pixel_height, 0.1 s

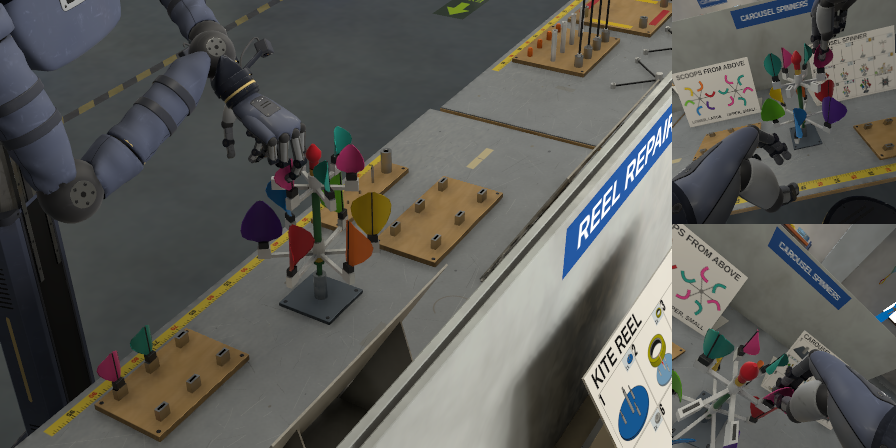R -113 837 1430, 9 99 -6, 81 -11 -58, 0, tips 15 41 124, 24 51 125, 5 51 125, -10 43 56, -22 42 51. L -215 930 1660, -17 91 -39, -92 0 40, 33, tips 15 -23 125, 23 -70 125, 6 -71 125, -10 -41 66, -22 -39 60. Base. Camera 1139, -3 55 83, 100 5 0

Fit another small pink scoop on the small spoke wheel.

R293171301500487500500t503515494i498492496m501493497r500499500l501500500 L242152209t500500500m500500501r500500500l500500500 B500500500
